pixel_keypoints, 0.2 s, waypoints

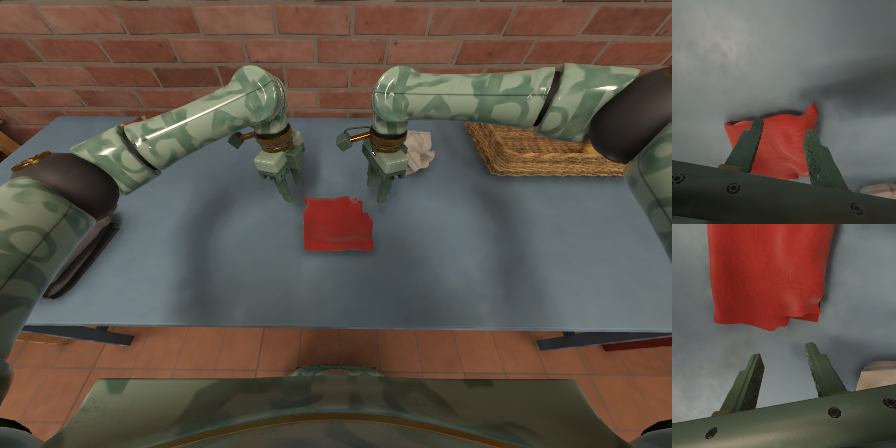R 97 -83 537, -1 61 79, -33 -75 58, 48. L -102 -84 535, 11 61 78, 37 -76 54, 46. Base. Head 0 56. Camera 497, 0 -56 -83

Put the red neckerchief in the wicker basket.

R552387454547470466537439468 L441386457460436476448470464 B500500500
